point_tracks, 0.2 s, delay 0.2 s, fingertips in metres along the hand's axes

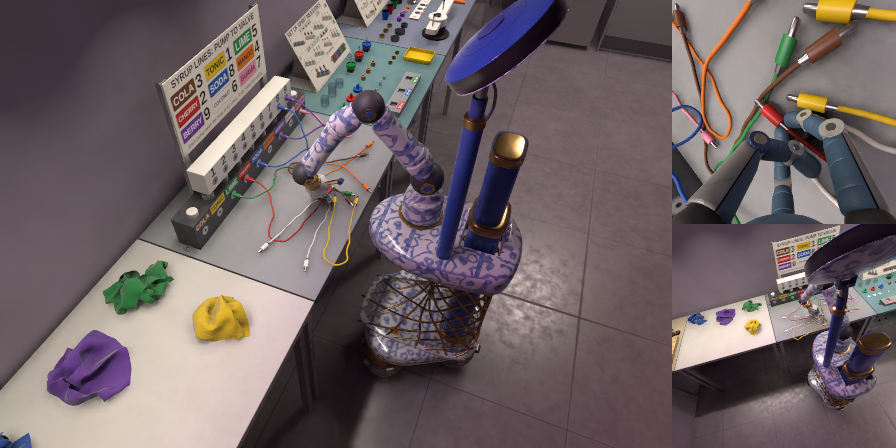R -36 -112 1860, 28 21 94, -40 91 -8, 17, tips 0 28 100, 10 3 145, -10 3 145. Base. Camera 2169, -1 -67 -74
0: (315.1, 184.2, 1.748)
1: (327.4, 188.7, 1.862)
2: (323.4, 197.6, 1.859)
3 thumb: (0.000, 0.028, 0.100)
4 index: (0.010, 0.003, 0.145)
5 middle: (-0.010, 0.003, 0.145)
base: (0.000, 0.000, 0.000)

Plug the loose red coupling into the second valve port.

0: (312.0, 177.7, 1.713)
1: (322.2, 183.5, 1.828)
2: (320.3, 189.0, 1.826)
4 index: (0.002, 0.001, 0.141)
5 middle: (-0.001, 0.002, 0.142)
